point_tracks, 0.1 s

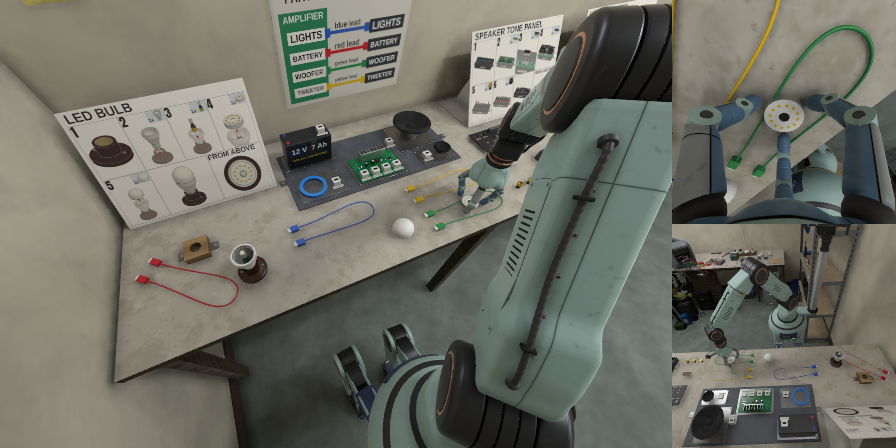R 399 -69 738, 0 57 82, 47 72 -50, 59, tips 0 -38 147, 32 19 147, -33 18 147. Base. Head -23 56. Camera 587, 0 -56 -83
0: (490.8, 169.2, 0.640)
1: (460.3, 190.8, 0.758)
2: (480.2, 208.9, 0.718)
3: (0.000, -0.038, 0.147)
4: (0.032, 0.019, 0.147)
5: (-0.033, 0.018, 0.147)
base: (0.000, 0.000, 0.000)
head: (-0.401, 0.971)

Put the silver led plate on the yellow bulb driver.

0: (490.3, 170.0, 0.642)
1: (460.0, 191.4, 0.760)
2: (479.8, 209.4, 0.721)
4: (0.033, 0.018, 0.146)
head: (-0.400, 0.971)
